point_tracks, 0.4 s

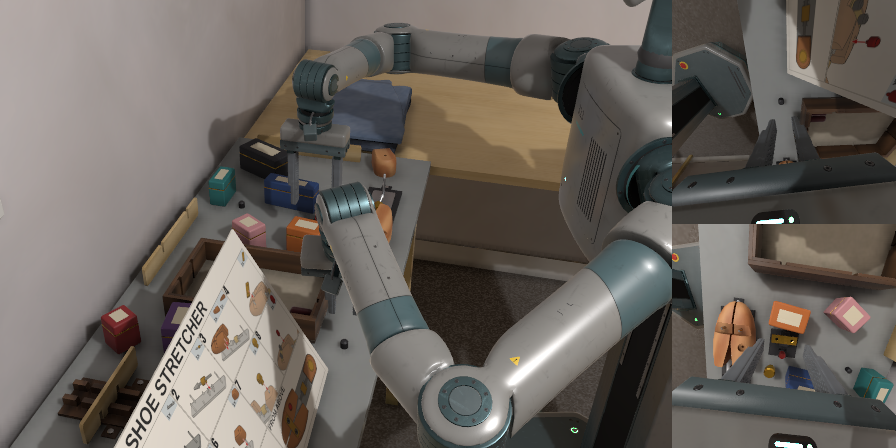R -43 -50 1546, -2 83 56, -97 -15 18, 73. L 14 135 1264, 1 59 80, -100 -6 5, 29. Base. Camera 905, 2 -83 -55
0: (314.2, 146.4, 1.479)
1: (336.0, 201.8, 1.537)
2: (292.0, 195.5, 1.554)
10: (343.7, 264.4, 1.167)
11: (328.9, 303.0, 1.265)
12: (357.9, 304.9, 1.263)
base: (0.000, 0.000, 0.000)

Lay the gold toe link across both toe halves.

0: (313.9, 159.3, 1.497)
1: (335.4, 213.8, 1.555)
2: (291.8, 207.5, 1.571)
